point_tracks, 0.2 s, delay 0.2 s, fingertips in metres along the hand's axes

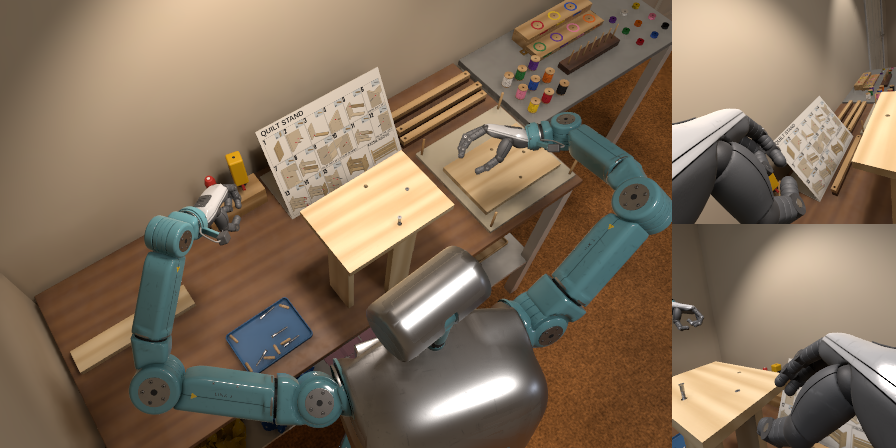R 319 -148 1439, -67 70 25, -71 -70 6, 38, tips 15 20 124, 21 73 125, 4 73 125. L -206 -21 1304, 43 29 85, 1 95 -33, 6, tips 17 -32 107, 18 -62 108, 7 -44 74. Base. Camera 2397, -2 -51 -86
0: (508.2, 122.7, 1.410)
1: (479.3, 168.9, 1.438)
2: (461.5, 151.6, 1.441)
3 thumb: (0.015, 0.020, 0.124)
4 index: (0.021, 0.073, 0.125)
5 middle: (0.004, 0.073, 0.125)
10: (204.2, 194.4, 1.202)
11: (238.5, 218.7, 1.300)
12: (239.0, 207.3, 1.309)
13 thumb: (0.017, -0.032, 0.107)
14 index: (0.018, -0.062, 0.108)
15 middle: (0.007, -0.044, 0.074)
base: (0.000, 0.000, 0.000)

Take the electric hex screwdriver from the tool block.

0: (508.1, 124.1, 1.415)
1: (479.3, 170.2, 1.443)
2: (461.5, 152.9, 1.446)
10: (205.3, 195.6, 1.206)
11: (239.4, 219.6, 1.304)
12: (239.9, 208.4, 1.313)
15 middle: (0.007, -0.044, 0.075)
